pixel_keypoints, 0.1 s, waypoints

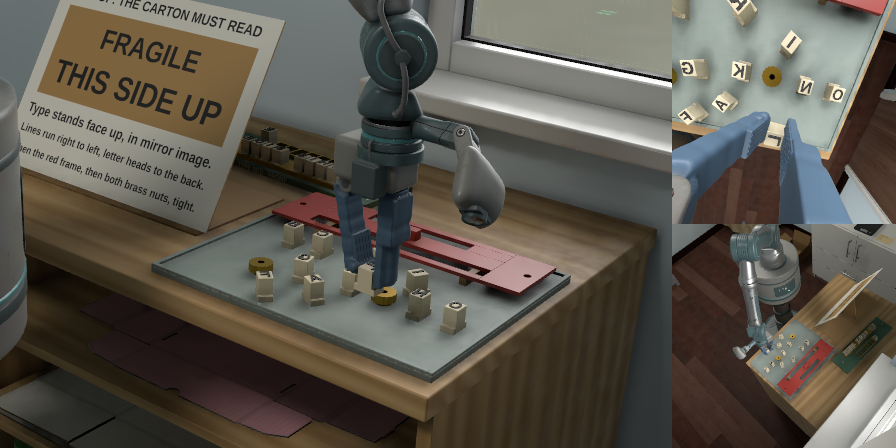R 50 53 1214, -5 93 37, 77 27 -58, 19. Base. Camera 576, 6 -93 -37

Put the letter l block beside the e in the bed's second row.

R551363589529507575558507599 B500500500
